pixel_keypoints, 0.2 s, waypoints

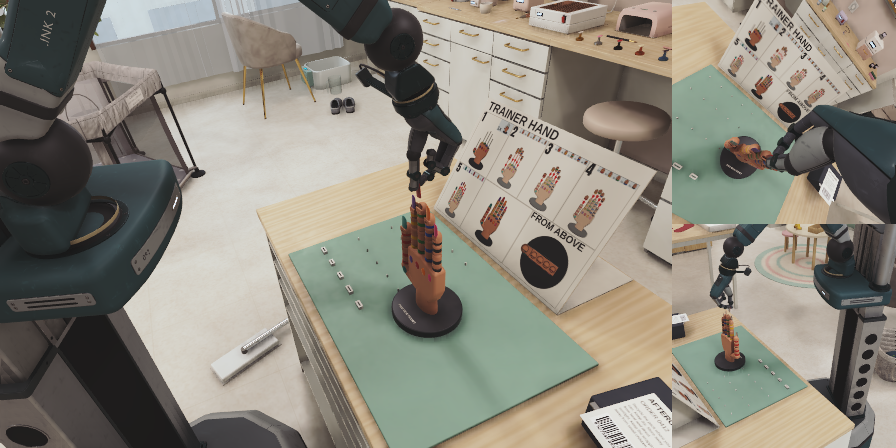R 142 -66 731, -16 88 45, 93 -3 37, 0, tips 19 34 126, 20 44 117, 5 40 64. Base. Camera 685, -12 -80 -58

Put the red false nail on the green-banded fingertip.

R606334503580442502593442504t502508498i500497498m500501501 B500500500
